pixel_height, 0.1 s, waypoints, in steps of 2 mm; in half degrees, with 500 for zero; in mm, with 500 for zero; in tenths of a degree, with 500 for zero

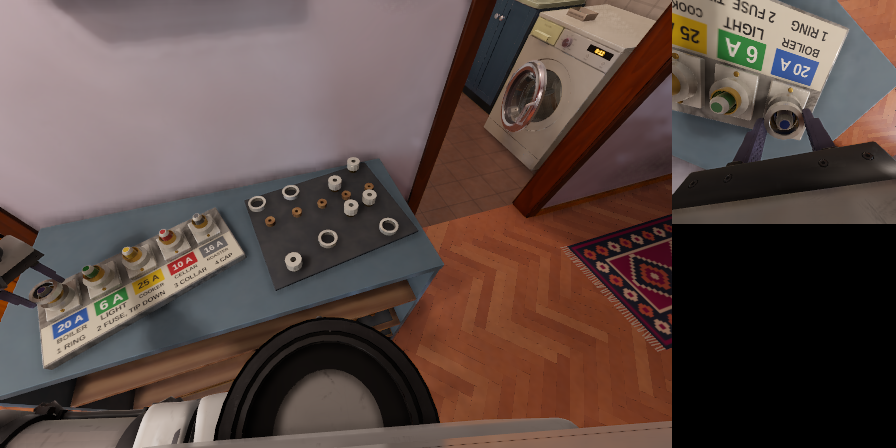R -618 536 226, 1 100 -1, -40 0 -92, 50. Base. Camera 1419, 0 80 60, 100 0 0

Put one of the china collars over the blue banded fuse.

R047292434499500500492 B500500500
